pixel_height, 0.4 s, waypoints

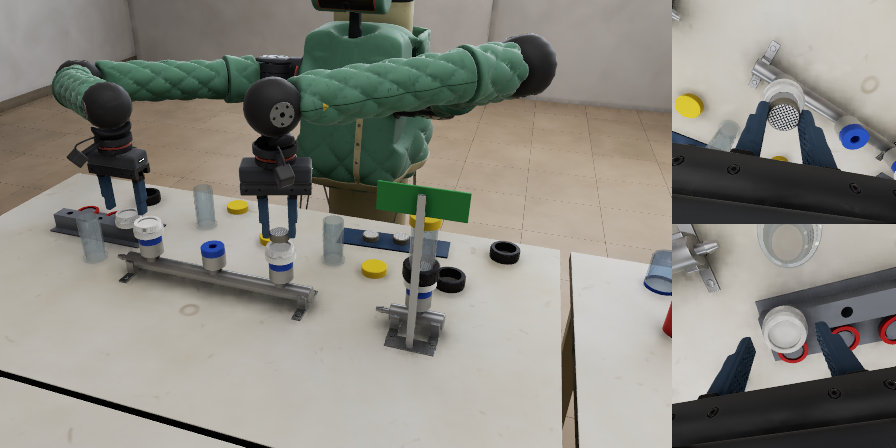R -424 533 1061, 1 100 0, -95 0 32, 66. L -91 467 845, 0 100 0, -100 0 -2, 32. Base. Camera 612, 0 48 88, 100 -1 0

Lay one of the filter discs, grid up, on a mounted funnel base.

R127216052500500500500 L279238127500500500489 B500500500
